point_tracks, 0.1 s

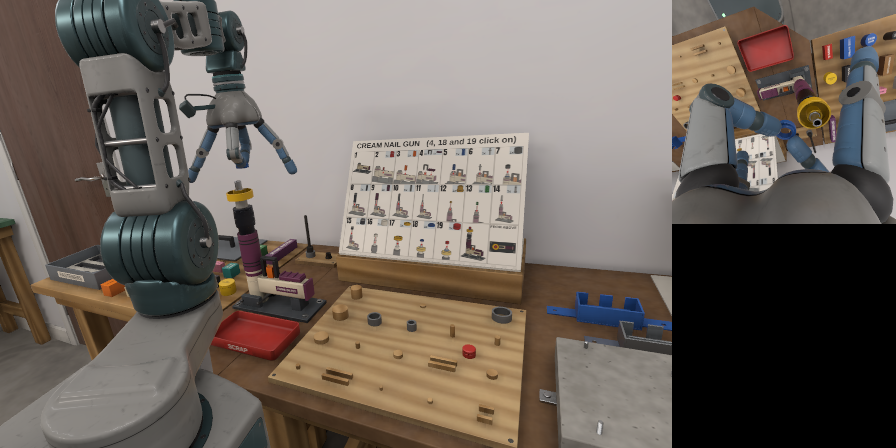R -188 -105 798, 10 95 30, -6 -30 95, 17, tips 0 -18 127, 109 0 150, 0 18 126, -97 0 156. Base. Camera 446, -11 -94 -31
0: (232.9, 111.4, 0.762)
1: (242.0, 173.3, 0.781)
2: (244.9, 170.3, 0.816)
3: (0.000, -0.018, 0.127)
4: (0.109, 0.000, 0.150)
5: (0.000, 0.018, 0.126)
6: (-0.097, 0.000, 0.156)
base: (0.000, 0.000, 0.000)

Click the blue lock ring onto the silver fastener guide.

0: (226.6, 104.1, 0.783)
1: (235.8, 164.1, 0.809)
2: (238.4, 162.5, 0.830)
3: (0.000, -0.016, 0.125)
5: (0.000, 0.016, 0.125)
